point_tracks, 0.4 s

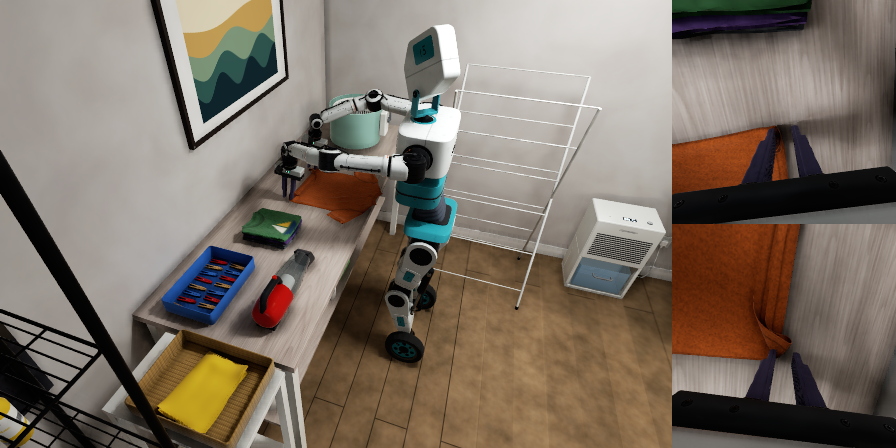R -125 -309 2126, -11 75 65, -93 -30 20, 26. L -227 -136 1908, -11 75 66, -93 -30 19, 26. Base. Camera 1111, 0 -78 -62
0: (313.0, 145.1, 2.047)
1: (315.4, 166.1, 2.121)
2: (307.4, 163.6, 2.130)
10: (288.3, 173.7, 1.829)
11: (283.0, 193.1, 1.912)
12: (291.9, 195.9, 1.903)
base: (0.000, 0.000, 0.000)

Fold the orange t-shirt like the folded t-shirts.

0: (313.2, 141.7, 2.035)
1: (314.4, 162.8, 2.111)
2: (306.2, 160.0, 2.118)
10: (288.2, 170.0, 1.818)
11: (281.2, 189.0, 1.901)
12: (290.8, 192.6, 1.893)
